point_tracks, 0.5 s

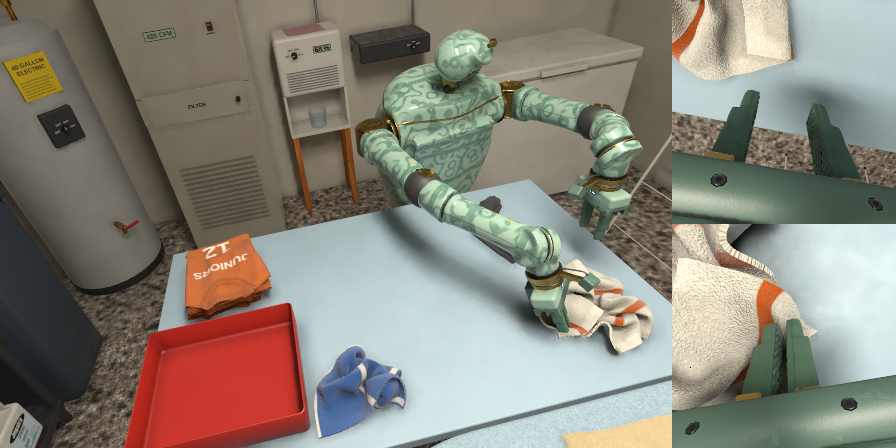R 488 215 895, 45 82 35, -53 56 -63, 6. L 606 10 986, 13 80 59, -17 -57 80, 40. Base. Camera 1584, -12 -79 -60
0: (546.4, 279.9, 0.853)
1: (563.1, 318.8, 0.903)
2: (560.8, 327.6, 0.887)
10: (603.7, 183.9, 0.915)
11: (582.6, 219.9, 1.010)
12: (599.6, 234.6, 0.961)
base: (0.000, 0.000, 0.000)

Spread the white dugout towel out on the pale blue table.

0: (545.7, 277.3, 0.851)
1: (562.2, 316.3, 0.902)
2: (559.8, 325.4, 0.884)
10: (603.8, 184.2, 0.914)
11: (582.8, 220.2, 1.010)
12: (599.7, 234.9, 0.961)
